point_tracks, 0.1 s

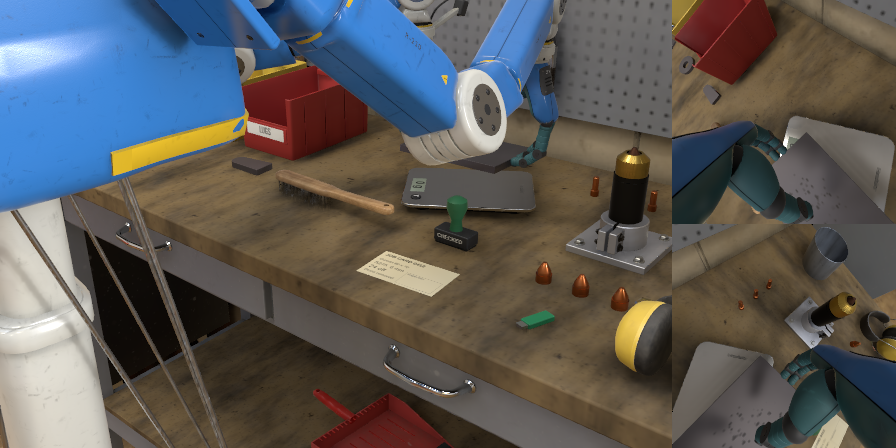R 262 -136 1240, -48 54 69, 59 78 -21, 70, tips 15 4 124, 21 89 126, 4 90 125. L 166 -170 1322, 47 88 -8, 57 -37 -73, 71, tips 15 -4 125, 21 -90 125, 3 -91 125. Base. Camera 550, -3 -90 -43
0: (554.5, 84.7, 1.157)
1: (484.8, 114.0, 1.249)
2: (521.2, 157.8, 1.230)
3: (0.015, 0.004, 0.124)
4: (0.021, 0.089, 0.126)
5: (0.004, 0.090, 0.125)
10: (400.3, 58.9, 1.332)
11: (453.1, 107.8, 1.289)
12: (417.0, 133.3, 1.356)
13: (0.015, -0.004, 0.125)
14: (0.021, -0.090, 0.125)
15: (0.003, -0.091, 0.125)
base: (0.000, 0.000, 0.000)

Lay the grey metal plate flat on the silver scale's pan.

0: (551.1, 88.2, 1.200)
1: (484.7, 116.0, 1.289)
2: (512.7, 152.3, 1.278)
4: (0.020, 0.062, 0.123)
5: (0.005, 0.059, 0.117)
10: (417.8, 64.6, 1.350)
11: (469.4, 111.7, 1.306)
12: (440.7, 135.0, 1.362)
14: (0.021, -0.062, 0.123)
15: (0.004, -0.059, 0.118)
